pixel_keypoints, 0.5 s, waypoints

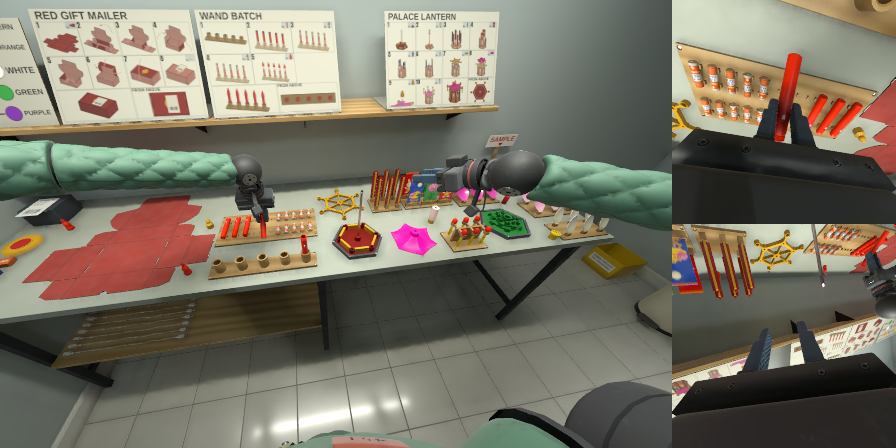R 238 -132 614, -57 -16 81, -78 42 -47, 36. L -259 -20 787, -4 61 79, -99 10 -12, 19. Base. Camera 613, 0 -75 -67

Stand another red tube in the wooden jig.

R631425502591422501579432502 L430507323433505382441504380 B500500500
